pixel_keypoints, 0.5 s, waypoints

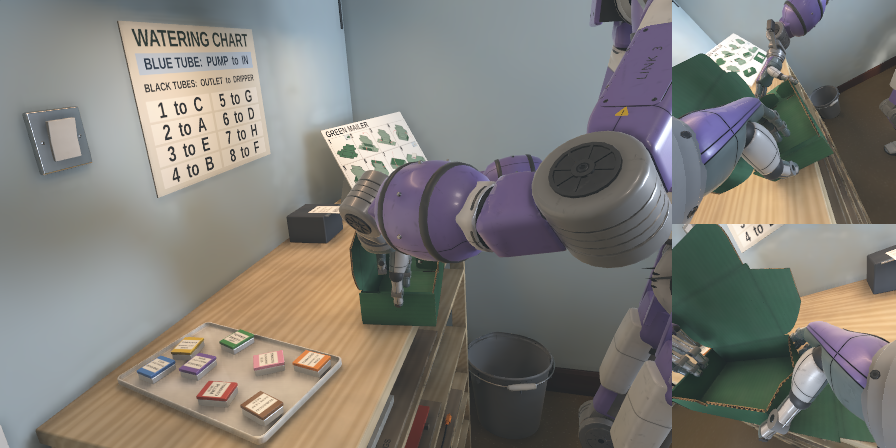R 157 73 1016, -16 79 -59, -94 5 33, 96, tips 15 -26 115, 21 116 119, 5 115 121, -11 109 121. L 107 109 817, 12 91 38, -19 40 -90, 43, tips 15 -17 124, 24 -75 125, 6 -75 125, -10 -40 64. Base. Camera 1241, -11 -95 -30

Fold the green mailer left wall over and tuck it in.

R591483491612551488557551499t500500500i500497501m500499500r499499500 L560461560568571542564549548t500502500i500498500m500498500r500500502 B500500500
